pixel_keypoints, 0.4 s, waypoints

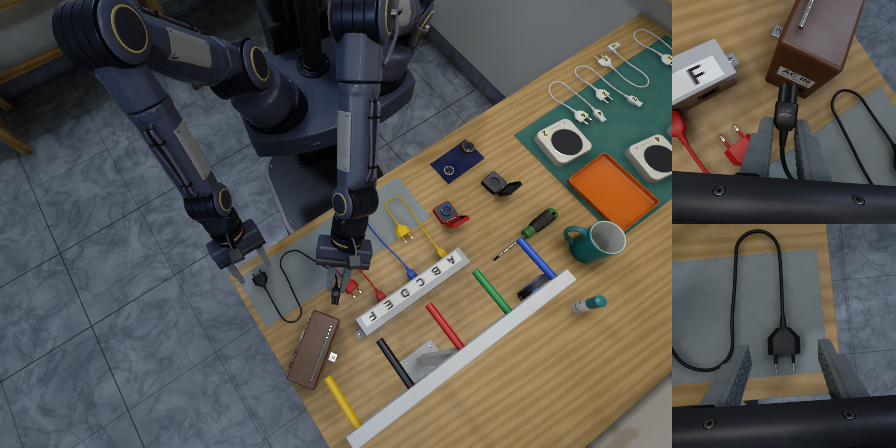R -191 106 905, 24 67 70, -83 51 -20, 58. L 1 136 864, -16 81 56, -99 -12 -11, 18. Base. Camera 938, -3 -35 -94

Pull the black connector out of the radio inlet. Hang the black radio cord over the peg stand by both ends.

R401532541437565537408590540 L509527500495589501504590499 B500500500
